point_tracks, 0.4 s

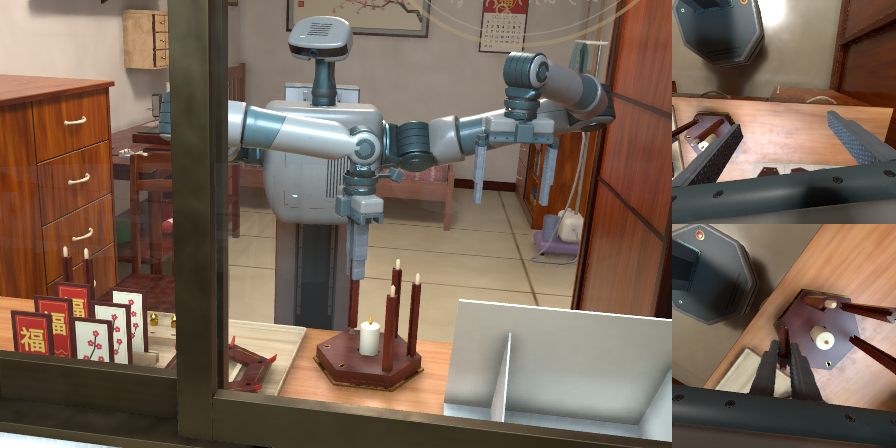R 40 96 1400, -4 96 28, 37 28 -89, 17. L 361 -53 1420, -4 96 28, 100 3 6, 128. Base. Camera 655, 4 -96 -28
0: (357.6, 213.6, 1.366)
1: (351.0, 267.3, 1.416)
2: (358.1, 273.4, 1.384)
10: (516.5, 139.5, 1.386)
11: (544.7, 198.2, 1.425)
12: (474.3, 196.1, 1.415)
base: (0.000, 0.000, 0.000)

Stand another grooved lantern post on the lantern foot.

0: (357.4, 221.4, 1.371)
1: (352.4, 276.1, 1.413)
2: (356.2, 279.5, 1.396)
10: (516.5, 139.5, 1.386)
11: (544.8, 198.2, 1.425)
12: (474.4, 196.2, 1.415)
